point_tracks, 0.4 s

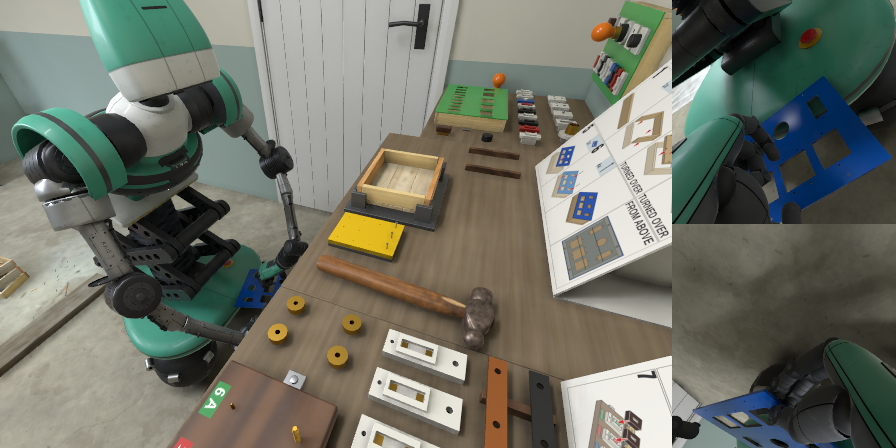R -244 291 1119, -7 -61 79, 5 79 62, 0, tips 15 41 125, 26 52 124, 6 52 126, -10 43 55, -22 42 50. L -227 218 1164, 1 79 61, 100 4 -8, 28, tips 17 -17 107, 16 -76 108, 6 -43 74, -10 -40 66, -21 -39 59. Base. Camera 1185, -2 -78 -62
0: (261.8, 336.8, 1.025)
1: (264.9, 304.4, 1.113)
2: (265.9, 307.9, 1.126)
3: (0.015, 0.041, 0.125)
4: (0.026, 0.052, 0.124)
5: (0.006, 0.052, 0.126)
6: (-0.010, 0.043, 0.055)
7: (-0.022, 0.042, 0.050)
10: (267.8, 259.1, 1.091)
11: (278.9, 283.4, 1.162)
12: (266.1, 282.6, 1.166)
13: (0.017, -0.017, 0.107)
14: (0.016, -0.076, 0.108)
15: (0.006, -0.043, 0.074)
16: (-0.010, -0.040, 0.066)
17: (-0.021, -0.039, 0.059)
base: (0.000, 0.000, 0.000)

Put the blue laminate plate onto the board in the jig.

0: (261.7, 336.7, 1.025)
1: (264.9, 304.3, 1.113)
2: (265.9, 307.9, 1.126)
3: (0.022, 0.079, 0.103)
4: (0.019, 0.034, 0.114)
5: (0.004, 0.034, 0.115)
6: (-0.010, 0.043, 0.056)
7: (-0.021, 0.041, 0.051)
10: (273.9, 236.4, 1.096)
11: (284.6, 261.3, 1.170)
12: (271.6, 261.4, 1.171)
13: (0.016, -0.017, 0.107)
14: (0.017, -0.076, 0.108)
15: (0.006, -0.043, 0.075)
